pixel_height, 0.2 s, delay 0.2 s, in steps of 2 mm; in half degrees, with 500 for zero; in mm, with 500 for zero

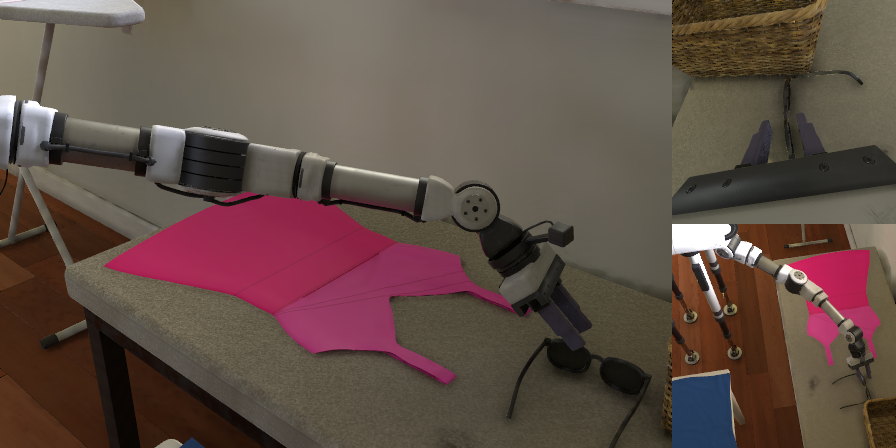R 331 570 802, 64 69 -33, -47 1 -88, 36. Camera 1140, 0 45 89, 100 0 0

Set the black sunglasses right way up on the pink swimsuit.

R573348270500500500471
